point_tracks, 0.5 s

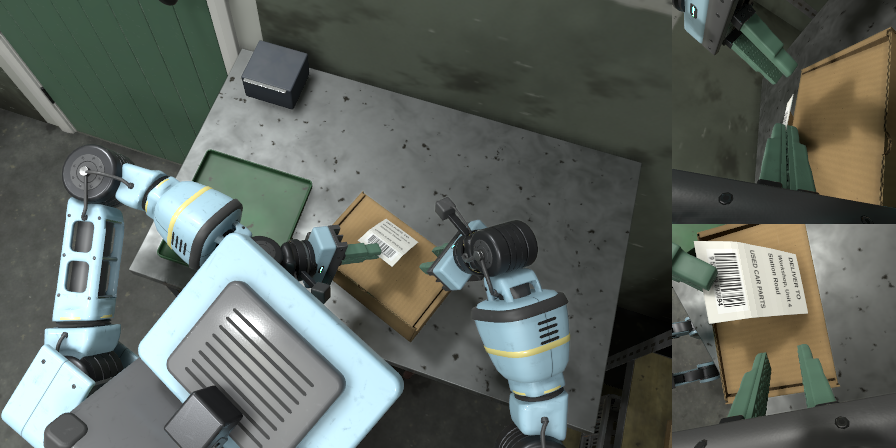R 171 64 1038, -32 14 94, 62 -71 32, 28. L 64 48 1037, 90 -8 42, -27 65 71, 0. Base. Camera 1161, -1 -39 -92
0: (469.3, 253.0, 0.926)
1: (424.8, 269.5, 1.031)
2: (440.4, 249.5, 1.046)
10: (308.0, 257.8, 0.986)
11: (369.6, 254.0, 1.044)
12: (373.2, 246.9, 1.030)
base: (0.000, 0.000, 0.000)

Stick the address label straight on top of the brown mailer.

0: (469.1, 252.9, 0.926)
1: (424.6, 269.3, 1.030)
2: (440.2, 249.4, 1.046)
10: (310.0, 261.2, 0.984)
11: (371.9, 257.7, 1.041)
12: (375.6, 250.7, 1.027)
